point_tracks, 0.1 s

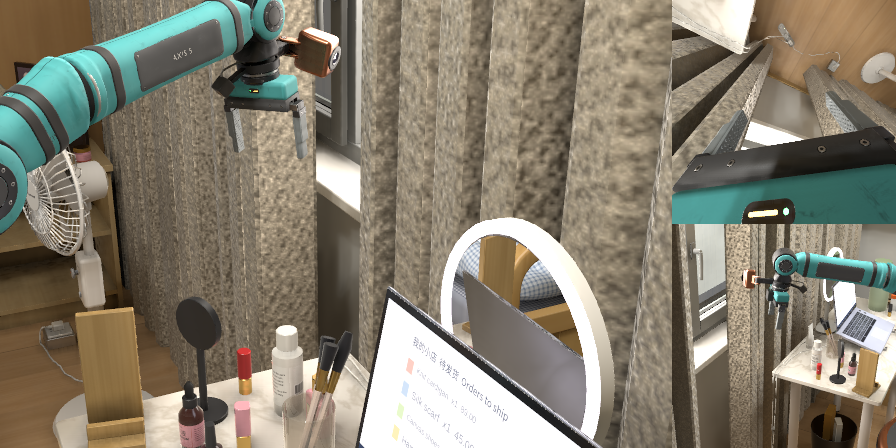R -111 -129 1489, 9 89 46, -90 -12 41, 110. Camera 1545, 0 -93 -37
0: (259.2, 76.9, 1.435)
1: (303.3, 149.2, 1.463)
2: (235.2, 142.8, 1.516)

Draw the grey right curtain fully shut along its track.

0: (256.5, 74.6, 1.406)
1: (309.8, 142.4, 1.436)
2: (246.6, 137.3, 1.506)
